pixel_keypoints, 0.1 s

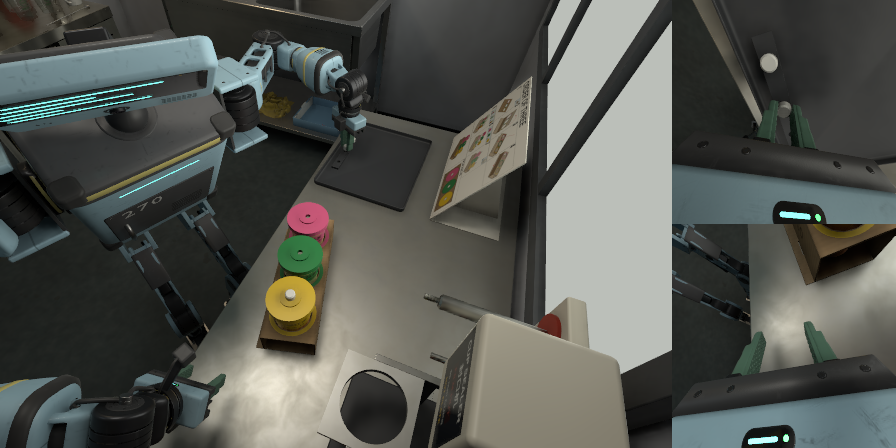R -243 280 640, 11 10 99, 97 20 -13, 55. L 35 -262 1149, -4 63 77, 62 62 -48, 18. Base. Camera 751, 3 -64 -77

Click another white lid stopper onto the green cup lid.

R328766500 L516327467515379473511374466 B500500500
